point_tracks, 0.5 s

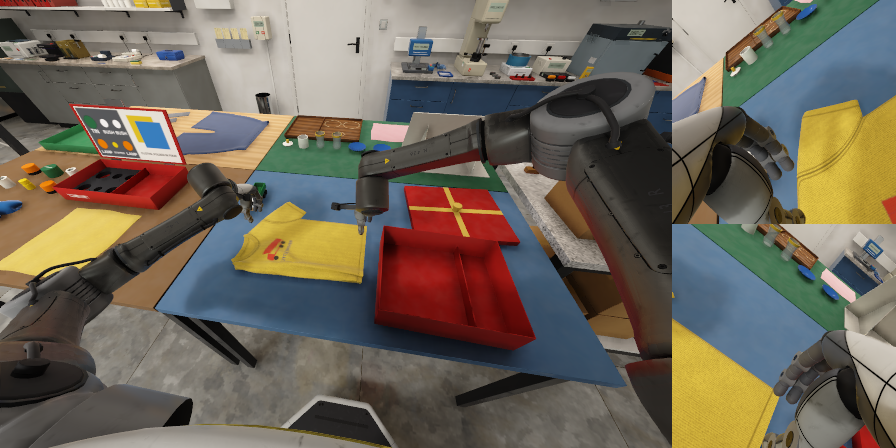R 83 2 739, 0 70 72, 14 -71 69, 39, tips 14 23 134, 25 77 136, 6 78 135, -11 78 131. L -283 -37 776, 0 70 72, -14 71 -69, 39, tips 14 -23 134, 25 -78 135, 6 -78 135, -11 -78 132. Base. Head 9 46. Camera 627, 0 -69 -72
0: (363.3, 195.0, 0.653)
1: (359.4, 230.1, 0.719)
2: (360.6, 217.4, 0.759)
3: (0.014, 0.023, 0.134)
4: (0.025, 0.077, 0.136)
5: (0.006, 0.078, 0.135)
6: (-0.011, 0.078, 0.131)
10: (243.1, 184.0, 0.690)
11: (250.0, 218.4, 0.756)
12: (256.7, 206.8, 0.796)
13: (0.014, -0.023, 0.134)
14: (0.025, -0.078, 0.135)
15: (0.006, -0.078, 0.135)
16: (-0.011, -0.078, 0.132)
base: (0.000, 0.000, 0.000)
head: (0.149, 0.799)

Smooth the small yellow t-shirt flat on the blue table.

0: (361.7, 203.4, 0.686)
1: (358.1, 235.5, 0.755)
2: (359.1, 224.4, 0.790)
3: (0.014, 0.028, 0.134)
4: (0.025, 0.073, 0.135)
5: (0.006, 0.076, 0.135)
6: (-0.011, 0.076, 0.131)
10: (247.8, 192.5, 0.722)
11: (254.2, 224.2, 0.790)
12: (259.8, 214.0, 0.826)
13: (0.014, -0.029, 0.133)
14: (0.025, -0.074, 0.135)
15: (0.006, -0.075, 0.135)
16: (-0.011, -0.076, 0.132)
head: (0.148, 0.799)
